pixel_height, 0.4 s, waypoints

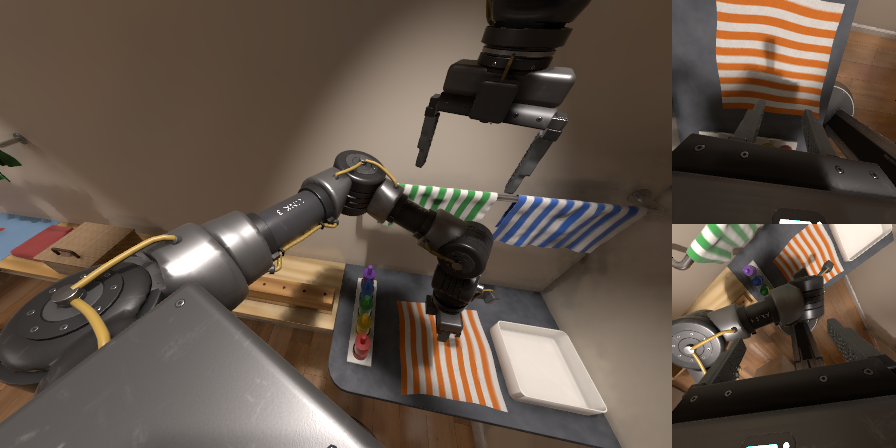R 181 162 282, 0 100 0, 82 0 -57, 110. L 272 588 237, 17 98 -5, -25 0 -97, 50. Base. Head 35 44. Camera 780, 0 69 72, 100 0 0

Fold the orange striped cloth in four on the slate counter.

R465169618500500500500 L441325192500500500500 B500500537
